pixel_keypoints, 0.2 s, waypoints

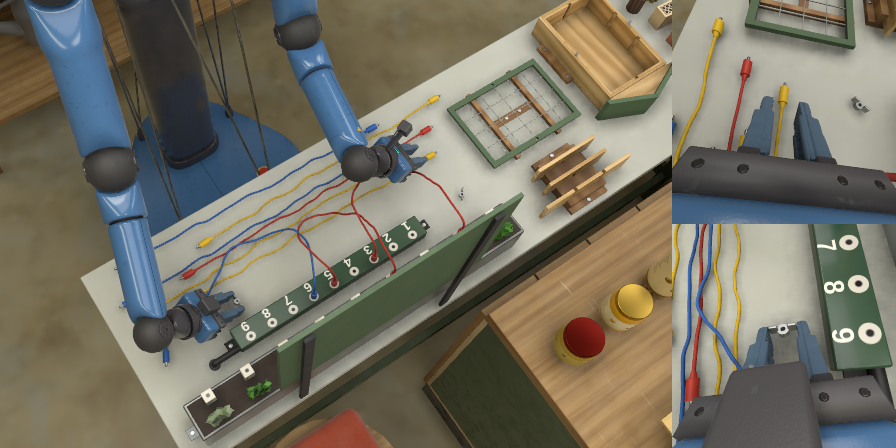R -219 170 1642, 55 -15 82, 60 75 -27, 30. L 181 -153 1759, 60 -14 79, 55 78 -28, 26. Base. Camera 1620, 6 -37 -93

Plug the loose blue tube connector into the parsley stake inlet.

R356641503390607502402631503 L550404500 B500500500
